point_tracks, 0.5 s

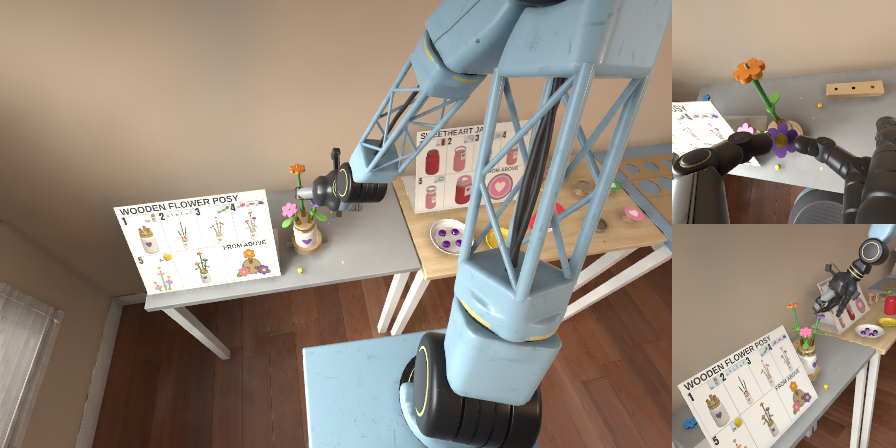R -44 -78 914, -34 2 94, 94 1 34, 24, tips 0 -26 158, 30 119 162, 0 22 160, -30 116 165. Base. Camera 981, 0 -58 -82
0: (333.8, 190.6, 0.802)
1: (311.7, 195.0, 0.907)
2: (326.8, 195.7, 0.922)
3: (0.000, -0.026, 0.158)
4: (0.030, 0.119, 0.162)
5: (0.000, 0.022, 0.160)
6: (-0.030, 0.116, 0.165)
base: (0.000, 0.000, 0.000)

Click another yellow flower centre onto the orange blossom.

0: (335.2, 192.3, 0.794)
1: (312.7, 196.5, 0.899)
2: (328.0, 197.2, 0.915)
3: (0.000, -0.025, 0.157)
4: (0.030, 0.124, 0.157)
6: (-0.030, 0.125, 0.157)
